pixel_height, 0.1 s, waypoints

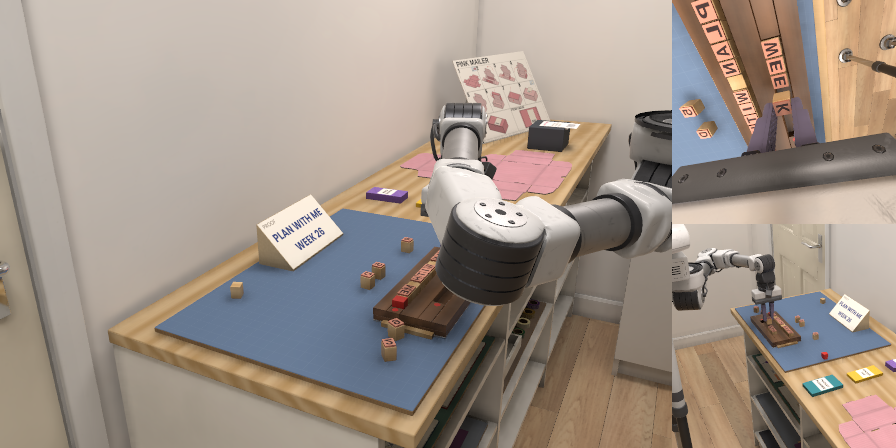R 189 419 916, 0 100 0, 87 0 -49, 19. Base. Camera 498, -1 36 93, 100 2 0

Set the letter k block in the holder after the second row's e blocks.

R454266063501501500481 B500500500
